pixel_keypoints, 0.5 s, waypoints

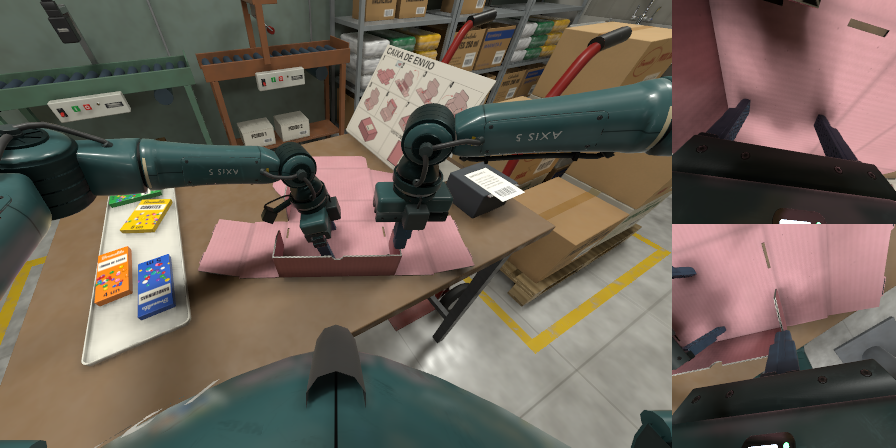R 119 32 475, 0 69 72, 100 -1 0, 0. L -11 41 568, 28 67 69, -2 -72 70, 90. Base. Head 0 46. Camera 451, 0 -70 -71

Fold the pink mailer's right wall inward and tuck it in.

R578455480558531483570531483 L477480526494509521493566523 B500500500
